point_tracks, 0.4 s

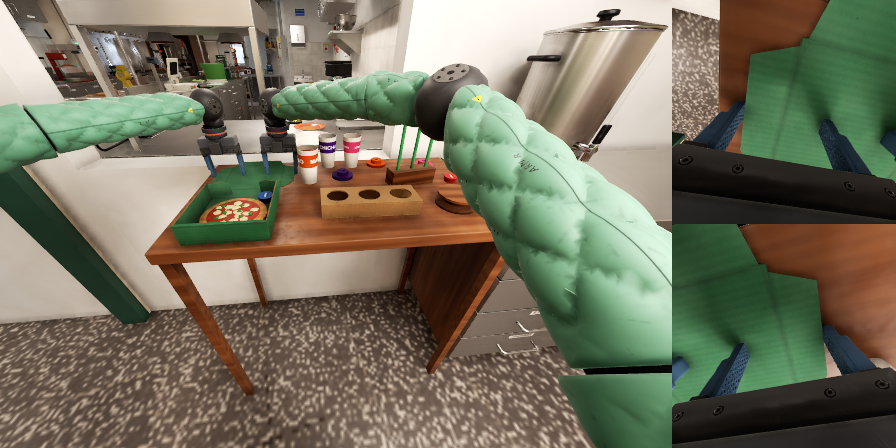R -193 -191 797, -3 80 59, 99 -3 10, 87. L -374 -180 780, 3 80 60, 99 -8 7, 88. Base. Head 2 36. Camera 335, 0 -80 -60
0: (276.8, 134.2, 0.726)
1: (265.4, 169.4, 0.791)
2: (296.1, 169.1, 0.802)
10: (215.9, 135.8, 0.709)
11: (243.7, 170.4, 0.784)
12: (211.7, 172.5, 0.777)
base: (0.000, 0.000, 0.000)
head: (0.042, 0.628)

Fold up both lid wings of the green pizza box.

0: (273.2, 128.7, 0.715)
1: (261.9, 164.7, 0.780)
2: (292.2, 164.8, 0.792)
10: (217.1, 130.3, 0.701)
11: (244.6, 165.7, 0.775)
12: (213.7, 167.9, 0.769)
